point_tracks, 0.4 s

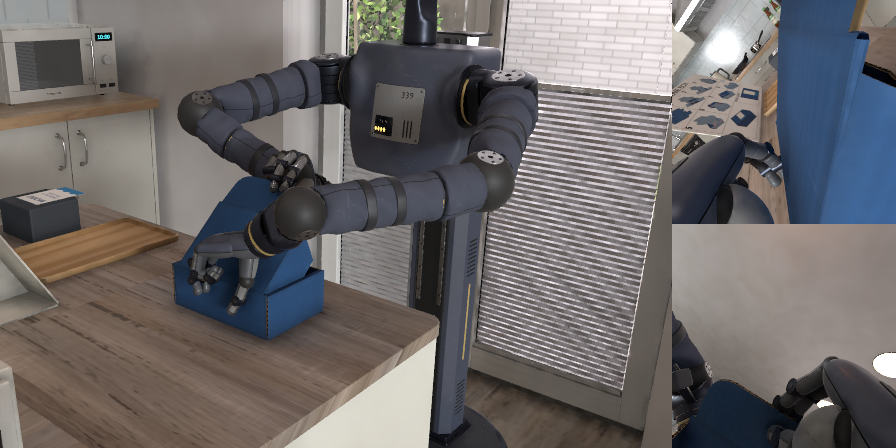R -93 -55 1165, -37 45 -81, 0 -87 -49, 0, tips 16 41 124, 25 55 126, 6 52 125, -10 40 58, -21 40 53. L -182 111 1081, -31 89 33, 77 44 -45, 50, tips 15 -14 124, 23 -79 126, 6 -80 126, -10 -40 66, -21 -39 60. Base. Camera 1379, 2 -95 -32
0: (308.2, 162.0, 1.262)
1: (279.2, 195.1, 1.170)
2: (278.8, 184.3, 1.160)
3: (0.016, 0.041, 0.124)
4: (0.025, 0.055, 0.126)
5: (0.006, 0.052, 0.125)
6: (-0.010, 0.040, 0.058)
7: (-0.021, 0.040, 0.053)
10: (237.4, 225.7, 1.041)
11: (232.7, 306.3, 1.065)
12: (200.8, 283.9, 1.097)
13: (0.015, -0.014, 0.124)
14: (0.023, -0.079, 0.126)
15: (0.006, -0.080, 0.126)
16: (-0.010, -0.040, 0.066)
17: (-0.021, -0.039, 0.060)
base: (0.000, 0.000, 0.000)

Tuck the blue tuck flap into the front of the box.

0: (303.6, 194.5, 1.272)
1: (273.0, 218.5, 1.170)
2: (274.1, 207.3, 1.163)
3: (0.018, 0.059, 0.116)
4: (0.020, 0.041, 0.120)
5: (0.005, 0.042, 0.120)
6: (-0.010, 0.041, 0.057)
7: (-0.021, 0.040, 0.052)
10: (237.3, 225.8, 1.042)
11: (232.7, 306.5, 1.066)
12: (200.8, 283.9, 1.098)
14: (0.025, -0.079, 0.125)
